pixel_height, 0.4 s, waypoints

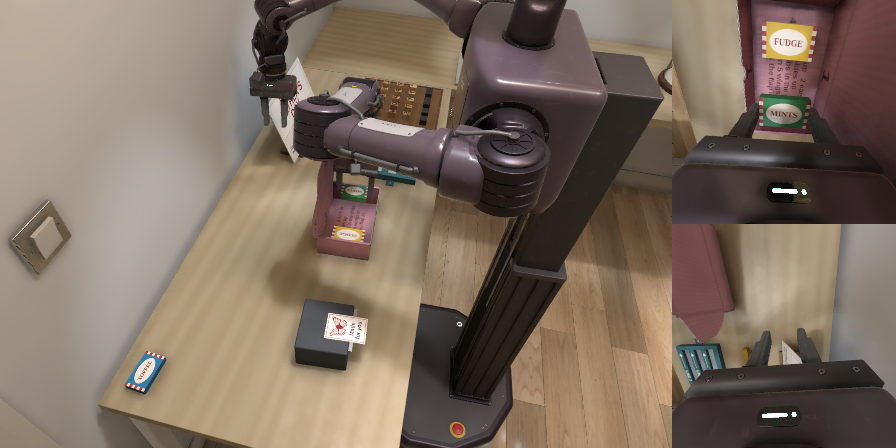R -144 725 1034, 0 98 -17, -98 3 20, 37. L 68 840 896, 0 100 0, -98 0 18, 69. Base. Camera 939, 2 74 68, 100 -2 0

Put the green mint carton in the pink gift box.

R275120214500500500500 L354204044500500500498
